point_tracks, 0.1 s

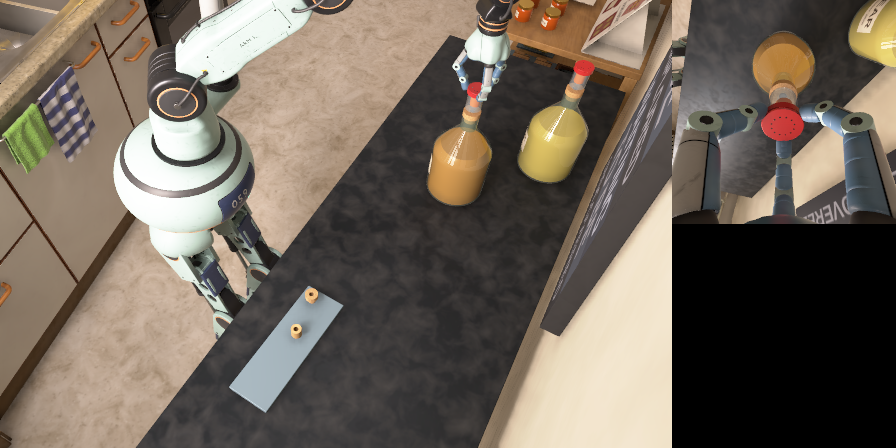R 322 -307 1309, 0 65 76, 87 38 -32, 38, tips 0 -28 145, 22 14 145, -24 14 145. Base. Camera 1945, 0 -60 -80
0: (488.0, 40.5, 1.217)
1: (465.3, 83.7, 1.318)
2: (489.5, 91.4, 1.299)
3: (0.000, -0.028, 0.145)
4: (0.022, 0.014, 0.145)
5: (-0.024, 0.014, 0.145)
base: (0.000, 0.000, 0.000)

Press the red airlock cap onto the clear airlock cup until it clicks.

0: (488.6, 40.6, 1.217)
1: (468.8, 84.6, 1.316)
2: (486.9, 90.5, 1.302)
3: (0.000, -0.016, 0.141)
4: (0.008, 0.006, 0.139)
5: (-0.008, 0.004, 0.138)
